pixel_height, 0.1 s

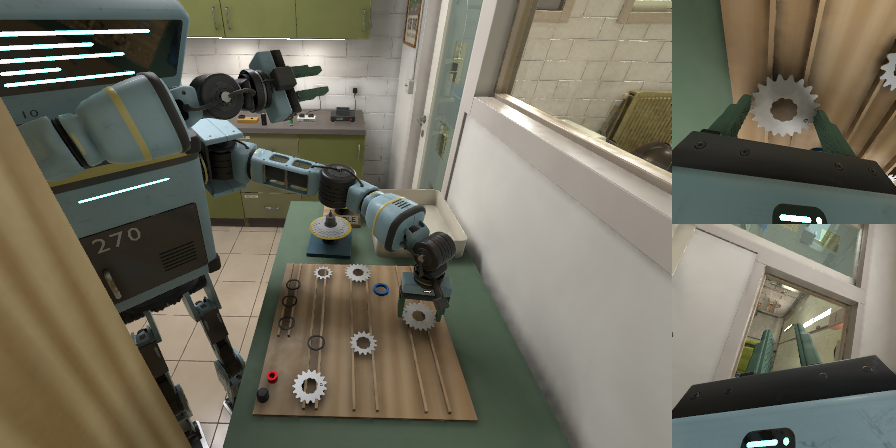R -35 109 675, 77 -2 64, -36 -84 41, 29. L 222 638 548, 0 100 1, -99 0 13, 85. Base. Camera 688, 1 55 83, 100 -1 0

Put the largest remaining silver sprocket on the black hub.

R317080579 L414295093500498500492 B500500500
